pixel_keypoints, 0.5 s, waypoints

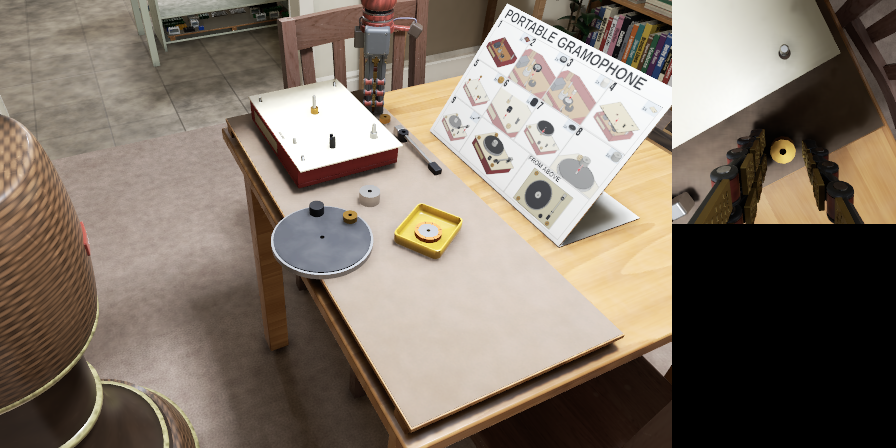R 84 -281 1252, -1 76 65, 5 -65 76, 36. Base. Camera 658, 0 -76 -65

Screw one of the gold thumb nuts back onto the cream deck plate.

R539238500536320506536308494 B500500500
